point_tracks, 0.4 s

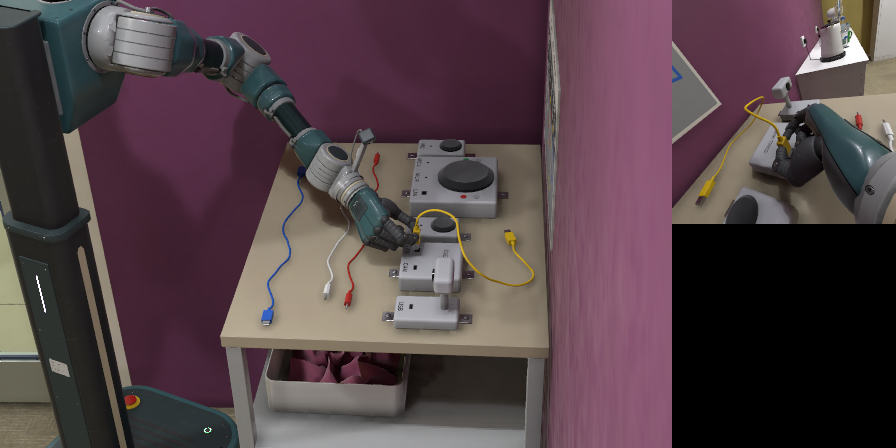R 151 25 2023, 86 48 13, -12 45 -88, 4, tips 19 33 107, 19 59 108, 7 45 63, -11 43 55, -22 42 50. Base. Camera 1981, -6 -84 -54
0: (361.3, 204.7, 2.007)
1: (418.9, 234.0, 2.034)
2: (418.2, 240.2, 2.013)
3: (0.019, 0.033, 0.107)
4: (0.019, 0.059, 0.108)
5: (0.007, 0.045, 0.063)
6: (-0.011, 0.043, 0.055)
7: (-0.022, 0.042, 0.050)
base: (0.000, 0.000, 0.000)

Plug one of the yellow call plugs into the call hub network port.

0: (361.5, 208.5, 2.013)
1: (418.8, 238.5, 2.037)
2: (418.2, 243.6, 2.019)
3: (0.020, 0.042, 0.101)
4: (0.020, 0.050, 0.103)
6: (-0.010, 0.044, 0.055)
7: (-0.021, 0.041, 0.051)
